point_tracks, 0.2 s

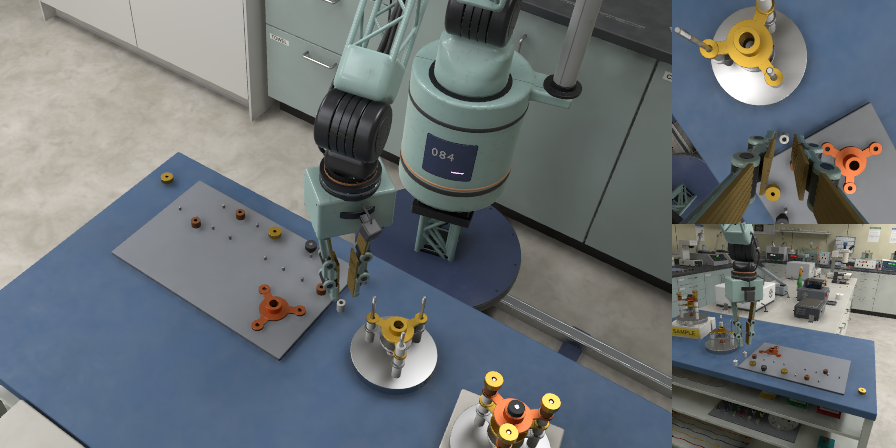R 13 99 1286, -3 69 72, -96 19 -22, 23. Base. Camera 1939, 4 -69 -73
0: (345.6, 233.5, 1.199)
1: (354.8, 279.5, 1.291)
2: (330.4, 284.8, 1.281)
base: (0.000, 0.000, 0.000)

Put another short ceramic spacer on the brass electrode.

0: (345.5, 235.1, 1.205)
1: (354.1, 280.6, 1.297)
2: (329.7, 285.7, 1.287)
